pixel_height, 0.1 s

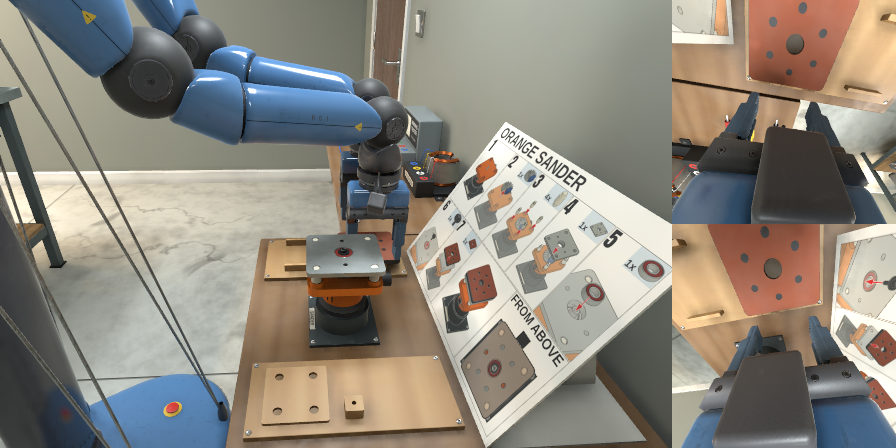R 72 386 622, 0 100 0, 100 0 6, 68. L 62 384 766, 0 100 0, -100 0 -7, 68. Base. Camera 443, 1 47 88, 100 -2 0

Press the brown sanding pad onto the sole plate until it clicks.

R373253049 L362215050 B500500500
